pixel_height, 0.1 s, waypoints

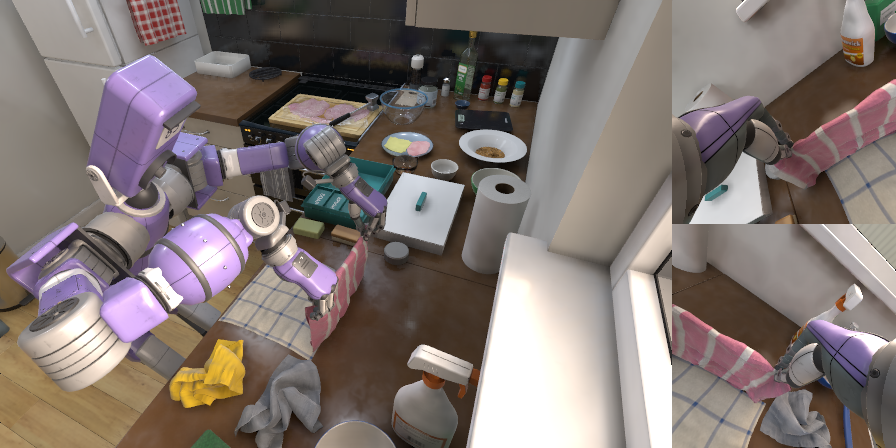R -58 602 450, 0 100 0, 89 0 -45, 0, tips 16 39 125, 22 50 126, 4 45 125, -13 47 122. L 44 602 646, -1 100 0, -89 0 45, 0, tips 14 -40 124, 22 -49 125, 3 -48 125, -13 -46 122. Base. Camera 754, -3 66 75, 100 5 0

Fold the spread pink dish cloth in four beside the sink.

R333317124500500500500t505540477i497475487m502490494 L376245124500500500500t507463479i496524487m502511493r500500500
